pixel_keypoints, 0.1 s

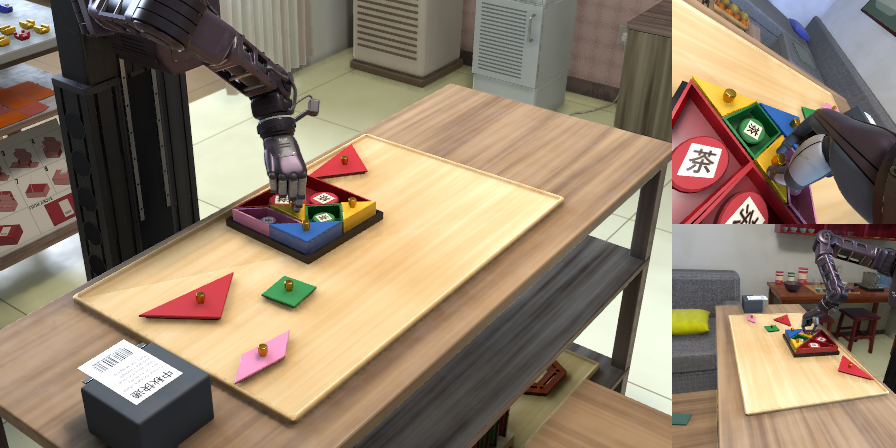R -70 -36 1604, 1 86 50, 31 48 -82, 9, tips 13 23 104, 13 51 105, 5 38 52, -9 36 47, -18 35 42. Base. Camera 838, -1 -86 -51

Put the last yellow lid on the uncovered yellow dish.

R456364496455452499461467494t499495500i499510500m500498505r500499505l500498503 B500500500
